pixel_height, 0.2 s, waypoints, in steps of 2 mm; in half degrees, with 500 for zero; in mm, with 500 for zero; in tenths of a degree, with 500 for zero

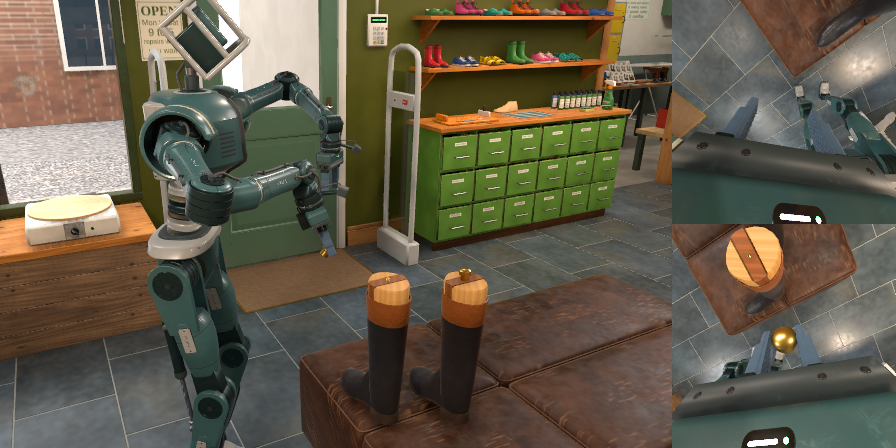R -17 540 1322, 34 94 7, 22 -1 -97, 31. L -18 518 1792, -1 100 0, -39 0 -92, 70. Base. Camera 1557, 0 34 94, 100 0 0

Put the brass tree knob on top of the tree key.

R336250498508499468497 L329187519 B500500500
